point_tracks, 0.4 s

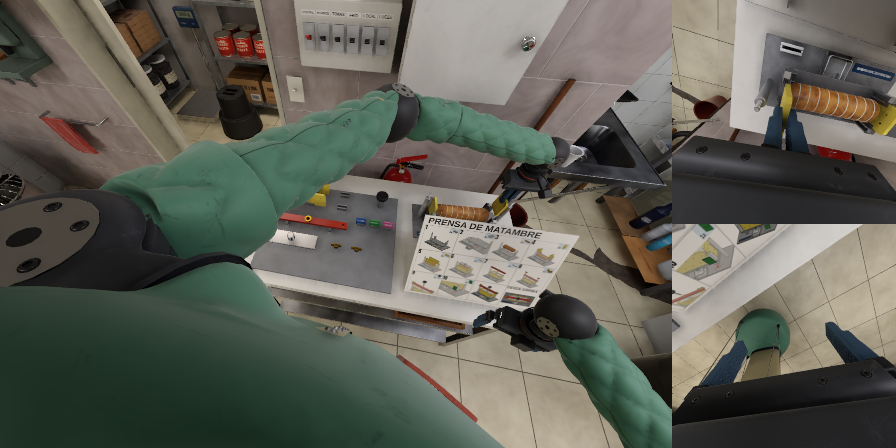R 433 291 634, 1 54 84, 88 40 -26, 110. L 597 -87 851, 1 53 85, -99 -12 8, 7. Base. Head 29 57. Camera 856, -1 -54 -84
0: (530.8, 325.4, 0.532)
1: (474.3, 321.0, 0.651)
2: (526.7, 346.8, 0.616)
10: (526.7, 174.4, 0.749)
11: (500.2, 197.9, 0.852)
12: (508.1, 198.7, 0.850)
base: (0.000, 0.000, 0.000)
head: (0.499, 1.001)

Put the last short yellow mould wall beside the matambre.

0: (530.7, 325.5, 0.532)
1: (474.3, 321.1, 0.650)
2: (526.7, 346.9, 0.616)
10: (525.6, 175.2, 0.754)
11: (500.3, 198.5, 0.856)
12: (506.2, 199.1, 0.854)
